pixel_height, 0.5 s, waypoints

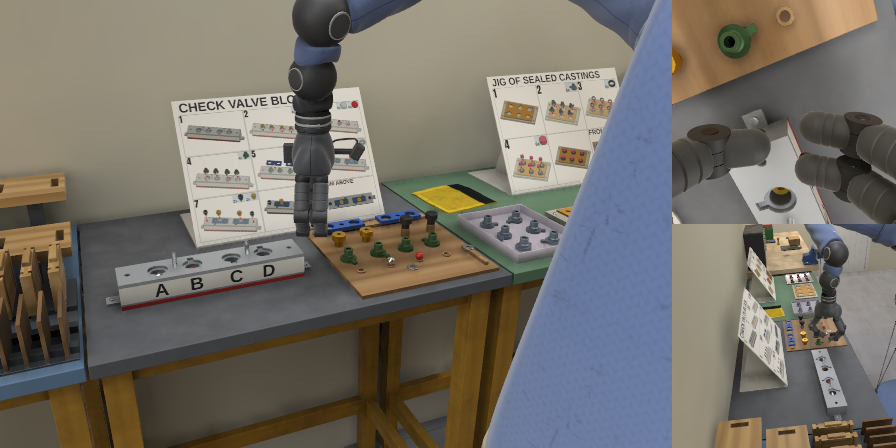R -37 426 975, 0 100 1, -5 1 -100, 16, tips 0 -20 159, 15 19 160, -15 19 160. Camera 520, 0 39 92, 100 0 0

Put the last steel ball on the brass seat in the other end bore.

R379230078500528499501t500500500i500501500m500500500
